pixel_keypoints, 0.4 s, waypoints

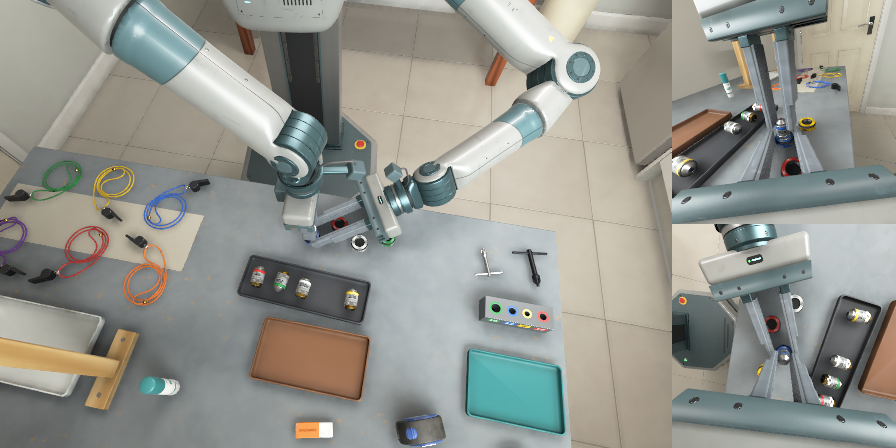R -51 7 727, 1 44 90, -11 89 -44, 23. L -44 19 756, -91 38 19, -27 -86 42, 34. Camera 703, -1 -44 -90

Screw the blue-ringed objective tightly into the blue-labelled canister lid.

R468457500469486504479521496 L531479500475497498481527502
